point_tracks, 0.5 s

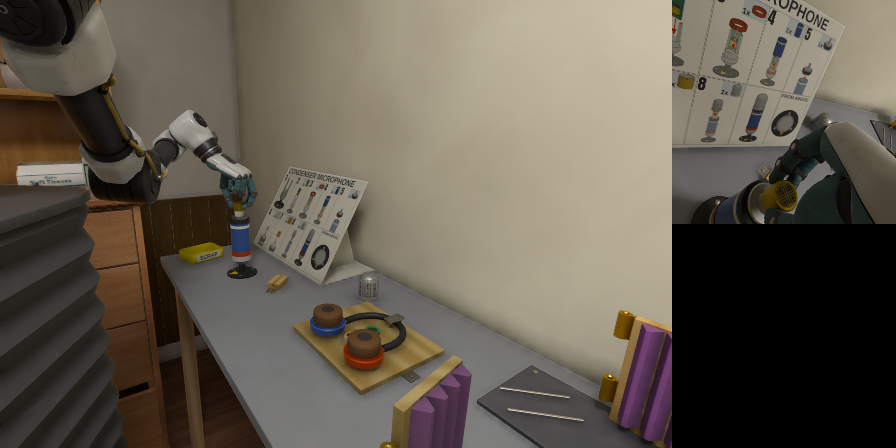R -260 -53 970, -1 96 27, 100 1 -1, 18, tips 14 30 124, 24 62 125, 6 64 124, -10 43 56, -22 42 51. Base. Camera 402, 2 -97 -26
0: (234.8, 157.8, 0.938)
1: (230.6, 203.2, 0.971)
2: (245.0, 203.3, 0.970)
3: (0.014, 0.030, 0.124)
4: (0.024, 0.062, 0.125)
5: (0.006, 0.064, 0.124)
6: (-0.010, 0.043, 0.056)
7: (-0.022, 0.042, 0.051)
base: (0.000, 0.000, 0.000)

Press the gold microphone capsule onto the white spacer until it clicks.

0: (235.9, 165.6, 0.944)
1: (234.7, 210.5, 0.976)
2: (242.2, 210.6, 0.975)
3: (0.018, 0.058, 0.113)
4: (0.021, 0.047, 0.119)
5: (0.006, 0.052, 0.120)
6: (-0.010, 0.043, 0.055)
